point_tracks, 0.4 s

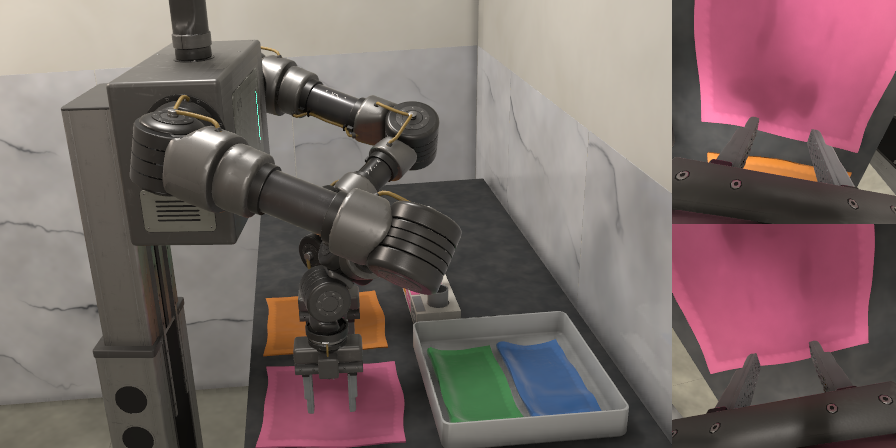R -7 303 1359, 5 92 38, 100 -5 -2, 59. L -7 235 1523, 6 92 38, -100 5 2, 59. Base. Camera 855, -5 -92 -38
0: (326.7, 340.7, 1.313)
1: (307.4, 403.7, 1.359)
2: (354.0, 401.6, 1.358)
10: (327.5, 291.0, 1.477)
11: (310.5, 348.4, 1.524)
12: (352.0, 346.5, 1.523)
base: (0.000, 0.000, 0.000)

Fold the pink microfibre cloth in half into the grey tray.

0: (326.8, 348.5, 1.318)
1: (307.5, 410.9, 1.364)
2: (353.9, 408.8, 1.363)
10: (327.5, 298.1, 1.482)
11: (310.5, 355.1, 1.529)
12: (351.9, 353.2, 1.527)
base: (0.000, 0.000, -0.001)
